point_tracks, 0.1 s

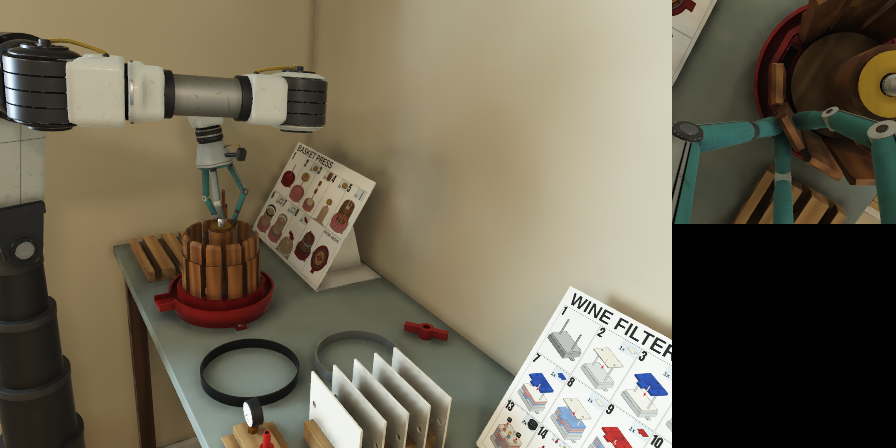R -252 6 1338, 14 95 29, -86 26 -44, 4, tips 0 -6 198, 12 7 199, -4 1 199. Base. Camera 674, 6 -93 -37
0: (217.2, 175.9, 1.304)
1: (232.2, 224.2, 1.344)
2: (222.7, 226.9, 1.333)
3: (0.000, -0.006, 0.198)
4: (0.012, 0.007, 0.199)
5: (-0.004, 0.001, 0.199)
base: (0.000, 0.000, 0.000)

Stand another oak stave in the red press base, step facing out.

0: (217.1, 175.9, 1.304)
1: (231.4, 224.4, 1.343)
2: (223.4, 226.6, 1.334)
3: (0.000, -0.005, 0.198)
4: (0.011, 0.006, 0.199)
5: (-0.003, 0.000, 0.198)
